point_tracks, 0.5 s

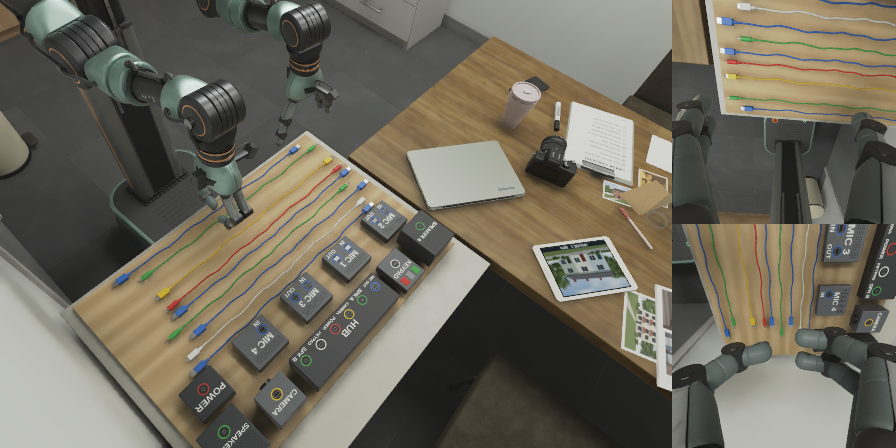R -213 -19 801, -16 61 78, 77 57 -29, 19, tips 0 -19 130, 12 17 130, -12 17 130. L -74 -230 977, -8 53 84, -63 63 -46, 126, tips 0 75 145, 12 -74 147, -12 -74 147. Base. Camera 1006, 8 -53 -84
0: (216.2, 166.4, 0.708)
1: (212.1, 206.6, 0.806)
2: (226.9, 218.6, 0.795)
3: (0.000, -0.019, 0.130)
4: (0.012, 0.017, 0.130)
5: (-0.012, 0.017, 0.130)
10: (303.1, 77.6, 0.876)
11: (279.7, 138.4, 0.944)
12: (322.9, 104.5, 1.010)
13: (0.000, 0.075, 0.145)
14: (0.012, -0.074, 0.147)
15: (-0.012, -0.074, 0.147)
base: (0.000, 0.000, 0.000)

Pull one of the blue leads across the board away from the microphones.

0: (214.9, 167.7, 0.707)
1: (210.9, 207.7, 0.806)
2: (225.9, 219.8, 0.794)
3: (0.000, -0.019, 0.129)
4: (0.012, 0.017, 0.131)
5: (-0.012, 0.017, 0.131)
10: (302.1, 78.1, 0.874)
11: (278.8, 138.9, 0.942)
12: (322.1, 104.9, 1.009)
base: (0.083, -0.093, -0.040)
